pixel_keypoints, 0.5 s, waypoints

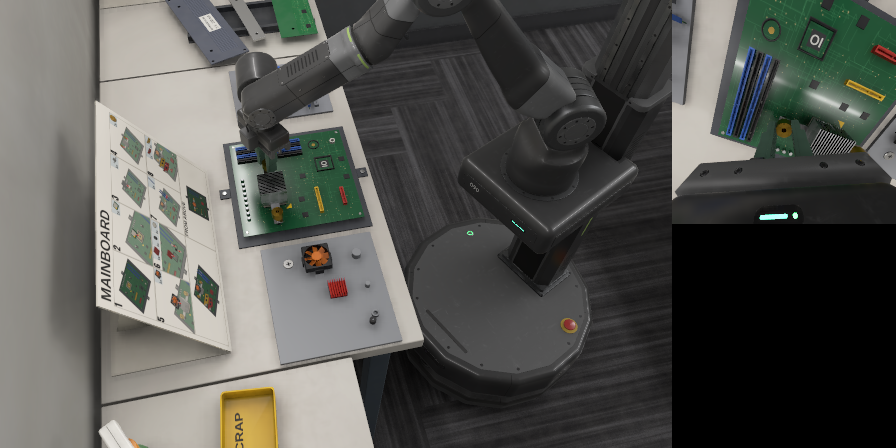R -141 -126 1300, -1 58 82, 64 63 -44, 20. Base. Camera 1882, 1 -58 -82

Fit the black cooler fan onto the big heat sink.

R426345500424396502439418498 B500500500
